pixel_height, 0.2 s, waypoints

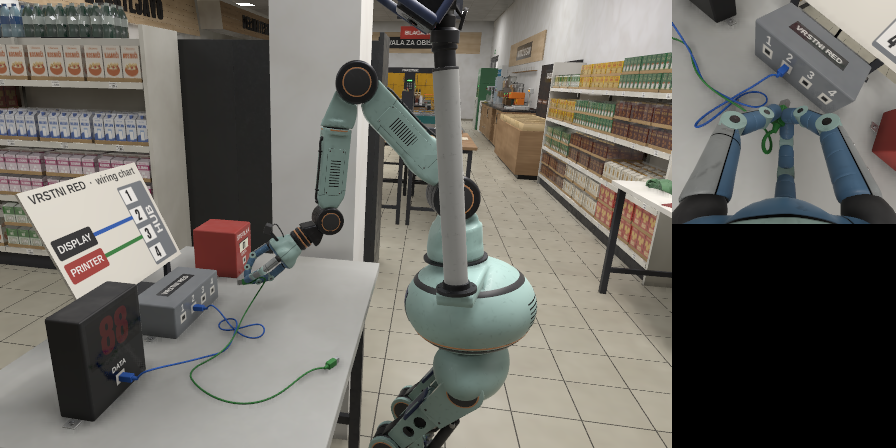R -213 490 1143, -79 57 -23, -16 17 97, 4, tips 0 -12 147, 4 3 143, -9 10 147. Base. Camera 599, 1 29 96, 100 -2 0

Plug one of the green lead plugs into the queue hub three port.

R242280095465519506496t500513493i491495494m515488490 B500500500
